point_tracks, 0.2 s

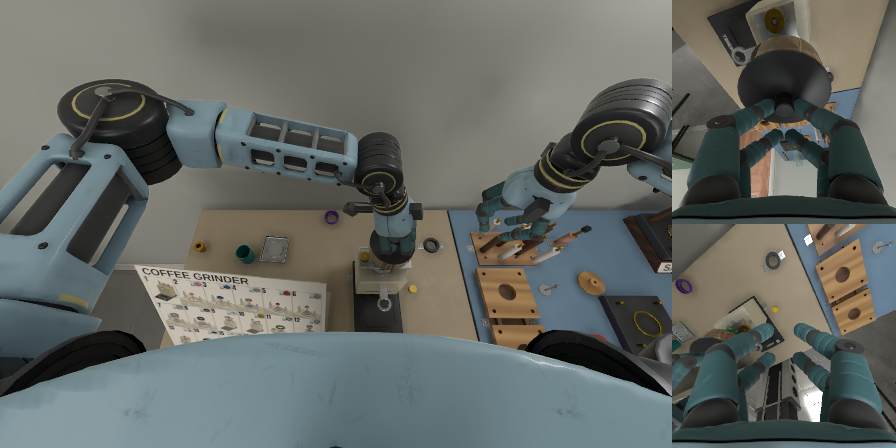R 299 -1 455, 0 47 88, 86 44 -24, 20, tips 19 -18 131, 19 18 131, -19 18 131, -19 -18 130. L 138 33 515, 36 52 77, 26 -85 45, 16, tips 19 16 131, 19 -16 131, -19 -8 129, -19 9 129. Base. Head 0 62. Camera 1526, 0 -47 -88
0: (546.8, 181.9, 0.349)
1: (486.7, 217.6, 0.460)
2: (508.9, 227.2, 0.450)
3: (0.019, -0.018, 0.131)
4: (0.019, 0.018, 0.131)
5: (-0.019, 0.018, 0.131)
6: (-0.019, -0.018, 0.130)
10: (390.5, 206.0, 0.423)
11: (402.6, 231.6, 0.524)
12: (400.2, 246.8, 0.507)
13: (0.019, 0.016, 0.131)
14: (0.019, -0.016, 0.131)
15: (-0.019, -0.008, 0.129)
16: (-0.019, 0.009, 0.129)
base: (0.000, 0.000, 0.000)
head: (-0.001, 1.080)

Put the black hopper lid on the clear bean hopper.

0: (546.7, 181.8, 0.349)
1: (486.6, 217.5, 0.460)
2: (508.9, 227.1, 0.450)
5: (-0.019, 0.017, 0.131)
6: (-0.019, -0.017, 0.130)
10: (390.7, 205.8, 0.422)
11: (402.2, 234.6, 0.520)
12: (400.8, 243.3, 0.511)
13: (0.019, 0.009, 0.128)
14: (0.019, -0.005, 0.127)
15: (-0.019, -0.005, 0.127)
16: (-0.019, 0.005, 0.127)
head: (-0.003, 1.080)
